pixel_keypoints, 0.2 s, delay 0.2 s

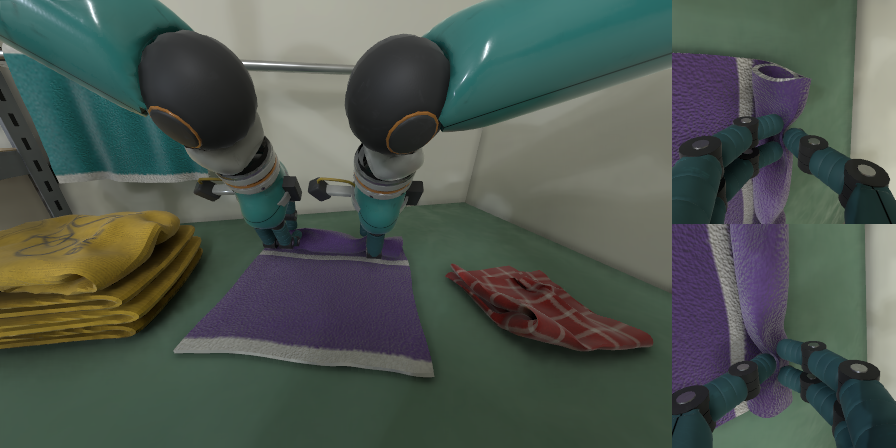R 58 14 371, 7 42 90, 7 -90 42, 0, tips 0 -15 145, 12 3 146, -12 2 147. L -75 7 375, 8 42 90, 8 -91 42, 0, tips 0 8 146, 12 -9 147, -12 -8 147. Base. Head 0 24. Camera 1072, 0 -91 -41

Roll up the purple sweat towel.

R542452500534520500535504500t500509497i500493496m500492496 L427446502455499501453515501t500486493i500510495m500509496
